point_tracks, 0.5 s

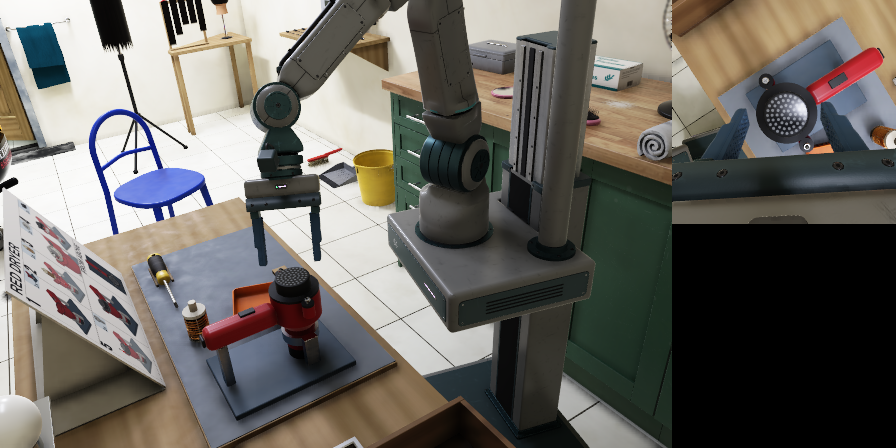R -71 48 843, 9 99 8, -100 9 2, 73. Base. Camera 647, -9 -87 -48
0: (281.0, 176.5, 0.834)
1: (318.8, 251.6, 0.842)
2: (259.0, 257.1, 0.844)
base: (0.000, 0.000, 0.000)

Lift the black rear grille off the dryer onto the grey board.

0: (283.7, 199.1, 0.852)
1: (320.8, 272.4, 0.861)
2: (262.3, 277.7, 0.863)
